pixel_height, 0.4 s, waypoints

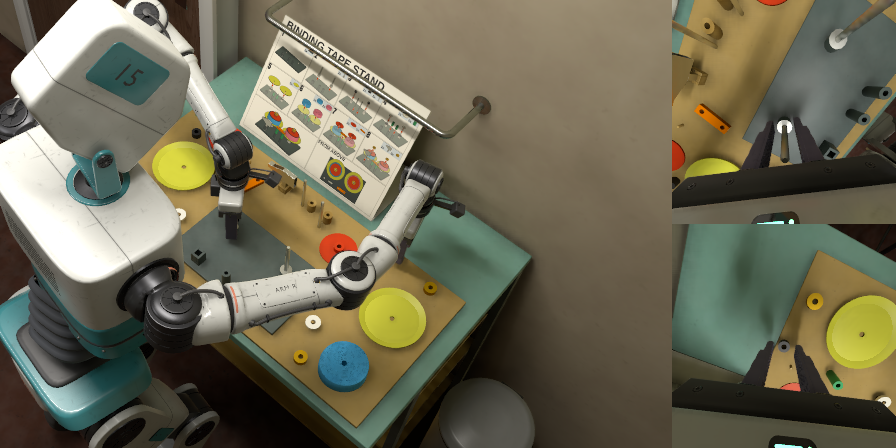R 310 1526 1012, 0 100 0, -42 0 -91, 39. L -66 1526 1050, 0 100 0, -3 0 -100, 36. Base. Camera 1574, 9 82 57, 99 -11 0

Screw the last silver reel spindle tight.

R401249048 L231225048500396500500 B500500500
